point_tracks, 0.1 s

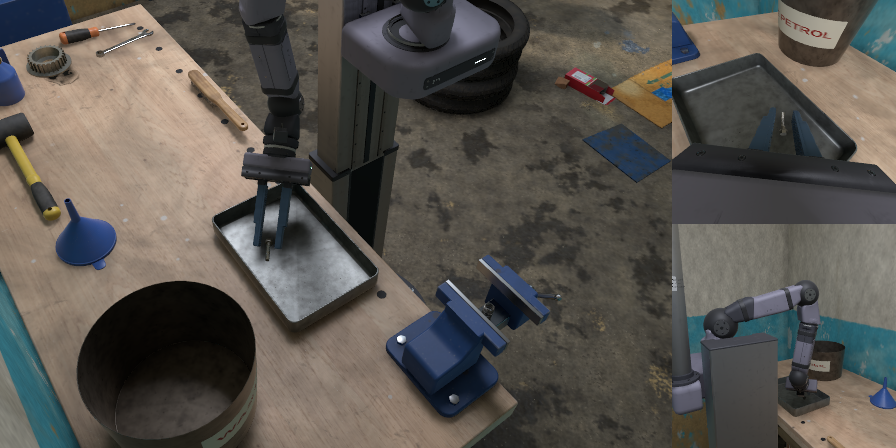R -131 34 1172, -12 99 -5, -99 -12 7, 30. Camera 956, 3 -64 -76
0: (275.0, 179.4, 1.178)
1: (279.8, 242.2, 1.170)
2: (254.5, 239.0, 1.174)

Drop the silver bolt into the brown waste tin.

0: (274.5, 184.3, 1.185)
1: (279.4, 246.7, 1.178)
2: (254.1, 243.6, 1.182)
